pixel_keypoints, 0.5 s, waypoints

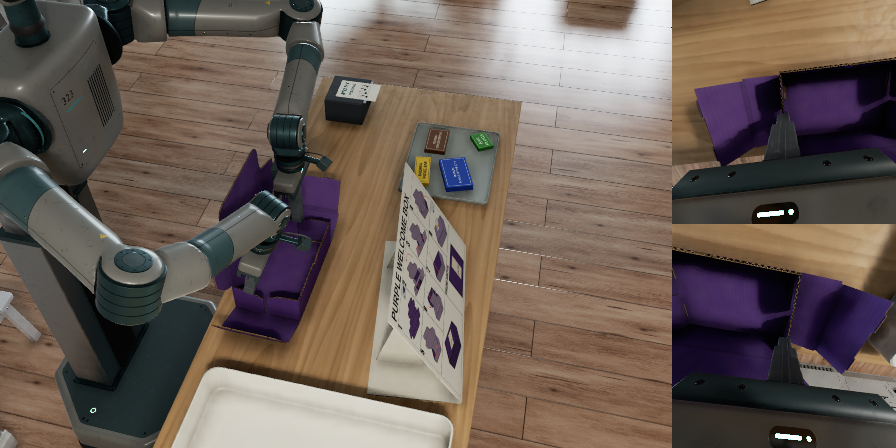R -188 138 1601, -22 61 76, -26 72 -65, 0. L -92 -19 1752, 5 68 73, -25 71 -65, 0. Base. Camera 1345, -4 -68 -73

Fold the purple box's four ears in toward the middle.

R406540460410588462407600461 L456437504460495504462486504 B500500501
